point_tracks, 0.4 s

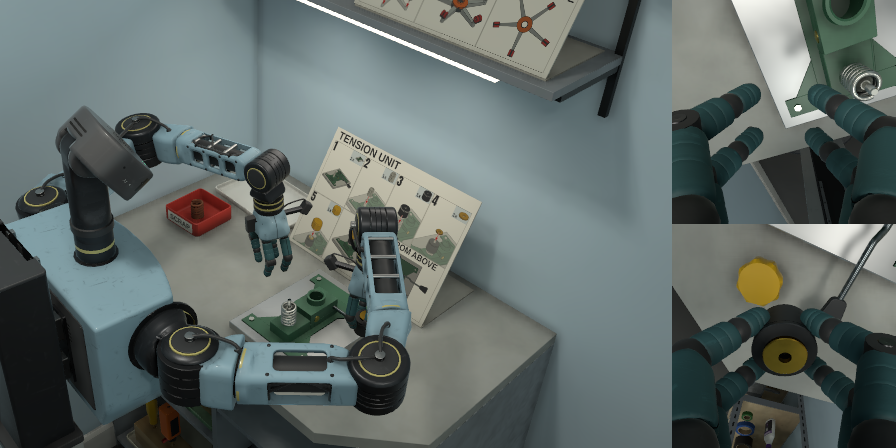R 57 183 1523, -6 82 58, 38 -52 77, 20, tips 20 -17 130, 19 19 130, -19 19 130, -19 -18 130. L -133 76 1655, -1 80 59, 43 54 -72, 32, tips 19 24 131, 19 -24 131, -19 -24 131, -19 25 131. Base. Camera 1954, 6 -81 -58
0: (370.4, 269.8, 1.454)
1: (361.6, 325.7, 1.508)
2: (368.9, 313.0, 1.539)
3: (0.020, -0.017, 0.130)
4: (0.019, 0.019, 0.130)
5: (-0.019, 0.019, 0.130)
6: (-0.019, -0.018, 0.130)
10: (268.2, 212.7, 1.583)
11: (275.0, 267.2, 1.636)
12: (265.7, 252.8, 1.673)
13: (0.019, 0.024, 0.131)
14: (0.019, -0.024, 0.131)
15: (-0.019, -0.024, 0.131)
16: (-0.019, 0.025, 0.131)
base: (0.000, 0.000, 0.000)

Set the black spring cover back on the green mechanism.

0: (331.4, 253.8, 1.491)
1: (326.6, 306.7, 1.550)
2: (329.0, 298.5, 1.570)
3: (0.016, 0.008, 0.118)
4: (0.027, -0.019, 0.105)
5: (-0.011, -0.020, 0.104)
6: (-0.010, 0.019, 0.107)
10: (246.9, 180.2, 1.650)
11: (254.3, 233.3, 1.704)
12: (242.3, 221.1, 1.737)
13: (0.019, 0.025, 0.131)
14: (0.019, -0.025, 0.131)
